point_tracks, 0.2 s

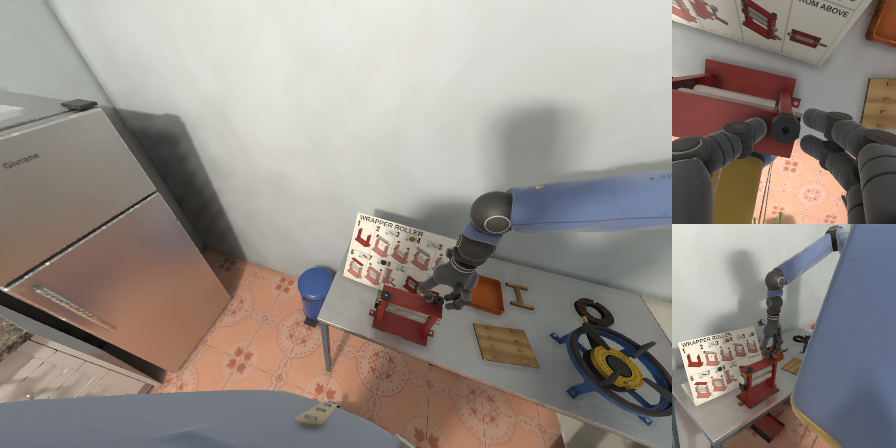R 328 238 709, 0 72 70, 98 14 -14, 36, tips 0 -30 177, 15 28 178, -15 28 178. Camera 879, -1 -72 -70
0: (452.3, 277.3, 0.626)
1: (429.4, 296.5, 0.713)
2: (447.8, 299.7, 0.705)
3: (0.000, -0.030, 0.177)
4: (0.015, 0.028, 0.178)
5: (-0.015, 0.028, 0.178)

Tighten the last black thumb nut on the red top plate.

0: (452.6, 277.7, 0.625)
1: (431.1, 300.3, 0.704)
2: (446.5, 296.8, 0.712)
3: (0.000, -0.027, 0.177)
4: (0.015, 0.026, 0.178)
5: (-0.015, 0.025, 0.178)
